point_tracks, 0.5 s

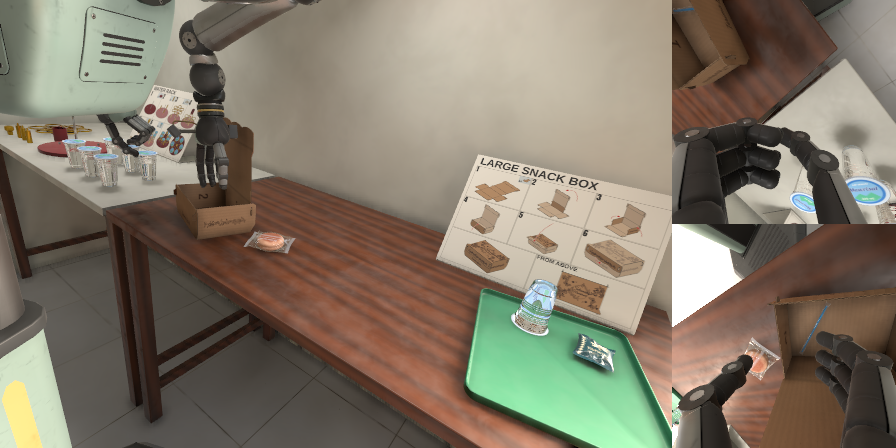R -287 -104 836, 3 98 20, -56 -15 82, 73, tips 0 -46 145, 23 44 147, 0 45 147, -23 45 147. L -567 -205 972, 17 86 47, -98 20 -2, 0, tips 0 0 145, 23 -11 108, 0 -11 108, -23 -11 108. Base. Camera 400, 13 -92 -38
0: (211.6, 128.6, 0.812)
1: (221.9, 181.0, 0.798)
2: (211.3, 179.0, 0.874)
3: (0.000, -0.046, 0.145)
4: (0.023, 0.044, 0.147)
5: (0.000, 0.045, 0.147)
6: (-0.023, 0.045, 0.147)
10: (112.9, 106.1, 0.915)
11: (129.7, 150.6, 0.972)
12: (136.7, 149.2, 0.972)
13: (0.000, 0.000, 0.145)
14: (0.023, -0.011, 0.108)
15: (0.000, -0.011, 0.108)
16: (-0.023, -0.011, 0.108)
base: (0.000, 0.000, 0.000)

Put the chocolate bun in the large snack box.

0: (229.9, 139.8, 0.732)
1: (230.4, 202.2, 0.710)
2: (231.6, 189.2, 0.825)
3: (0.000, -0.063, 0.145)
4: (0.023, 0.060, 0.147)
5: (0.000, 0.060, 0.147)
6: (-0.023, 0.061, 0.147)
10: (113.1, 105.9, 0.914)
11: (129.9, 150.4, 0.971)
12: (136.9, 149.0, 0.971)
